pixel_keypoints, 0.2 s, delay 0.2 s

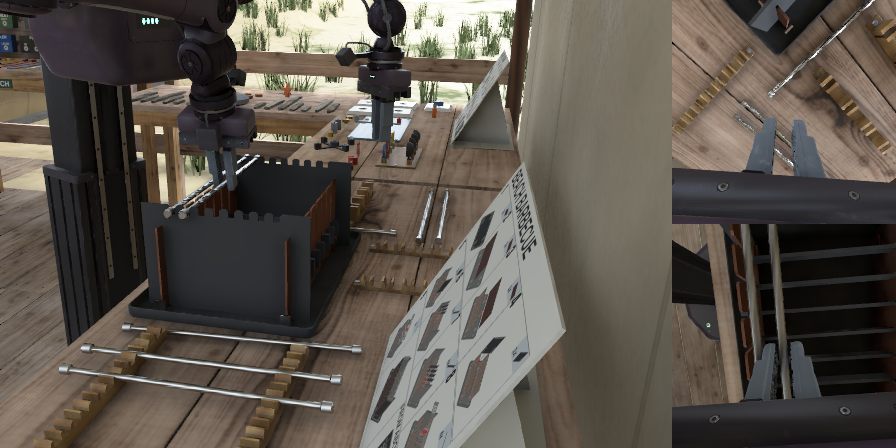R -179 -70 1049, 3 83 56, 98 9 -18, 12. L 85 -168 1211, -2 94 34, -48 -31 82, 14. Base. Camera 457, 2 -94 -34

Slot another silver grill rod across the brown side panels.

R377312488376415490400419487 L547267500 B500500500
